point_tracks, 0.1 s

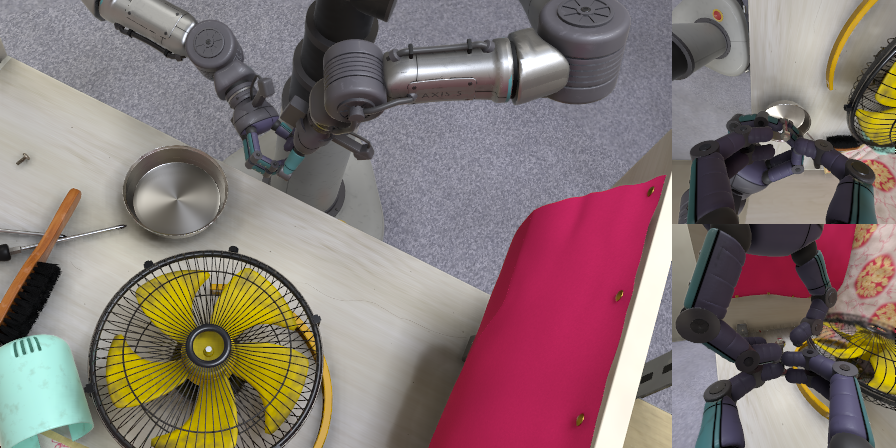R -58 -64 854, 52 85 -12, -74 37 -56, 0, tips 0 -6 84, 8 4 85, -8 5 85. L -56 -75 843, -43 37 82, -34 78 -53, 14, tips 0 13 84, 8 -13 85, -8 -11 85. Camera 913, 15 -44 -89
0: (235.5, 85.8, 0.869)
1: (292.6, 166.5, 0.860)
2: (279.4, 172.0, 0.849)
3: (0.000, -0.006, 0.084)
4: (0.008, 0.004, 0.085)
5: (-0.008, 0.005, 0.085)
10: (330.8, 107.5, 0.745)
11: (281.2, 169.6, 0.834)
12: (292.1, 148.5, 0.852)
13: (0.000, 0.013, 0.084)
14: (0.008, -0.013, 0.085)
15: (-0.008, -0.011, 0.085)

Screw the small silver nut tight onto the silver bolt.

0: (235.6, 85.9, 0.869)
1: (292.7, 166.6, 0.860)
2: (279.5, 172.1, 0.849)
3: (0.000, 0.005, 0.073)
4: (0.008, -0.005, 0.080)
5: (-0.008, -0.008, 0.073)
10: (330.6, 109.7, 0.744)
11: (286.9, 173.8, 0.836)
12: (285.8, 147.8, 0.849)
14: (0.008, -0.012, 0.085)
15: (-0.008, -0.012, 0.084)
